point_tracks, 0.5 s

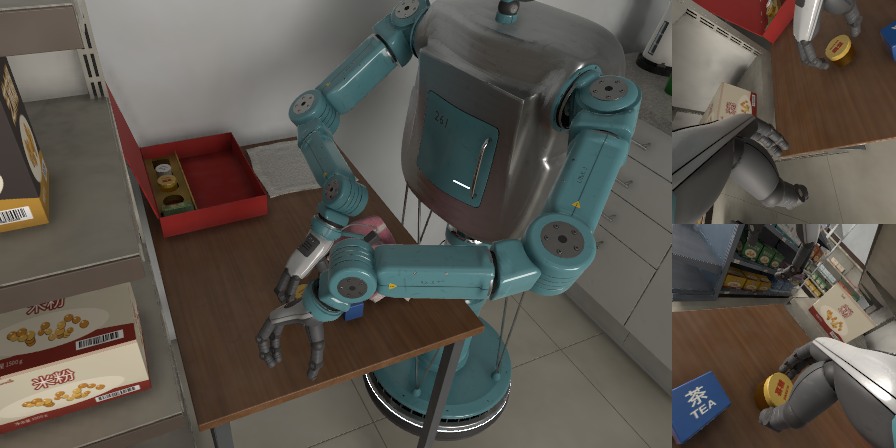R -62 142 1069, -4 77 64, -78 38 -50, 57, tips 15 10 125, 21 83 126, 4 82 125. L -69 225 847, -6 95 30, 85 20 -48, 57, tips 15 -11 124, 21 -82 125, 4 -82 125. Base. Camera 827, 4 -77 -63
0: (304.6, 249.4, 0.993)
1: (319.7, 284.7, 1.089)
2: (289.0, 301.4, 1.050)
3: (0.015, 0.010, 0.125)
4: (0.021, 0.083, 0.126)
5: (0.004, 0.082, 0.125)
10: (294.3, 294.8, 0.811)
11: (311.8, 370.7, 0.828)
12: (273.0, 355.0, 0.865)
13: (0.015, -0.011, 0.124)
14: (0.021, -0.082, 0.125)
15: (0.004, -0.082, 0.125)
base: (0.000, 0.000, 0.000)

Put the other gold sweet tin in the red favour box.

0: (304.6, 249.4, 0.993)
1: (316.7, 286.2, 1.085)
2: (292.1, 299.7, 1.054)
3: (0.016, 0.018, 0.125)
4: (0.021, 0.073, 0.126)
5: (0.004, 0.073, 0.125)
10: (294.3, 294.7, 0.811)
11: (311.8, 370.6, 0.828)
12: (273.0, 354.9, 0.865)
13: (0.015, -0.010, 0.124)
14: (0.021, -0.083, 0.125)
15: (0.004, -0.082, 0.126)
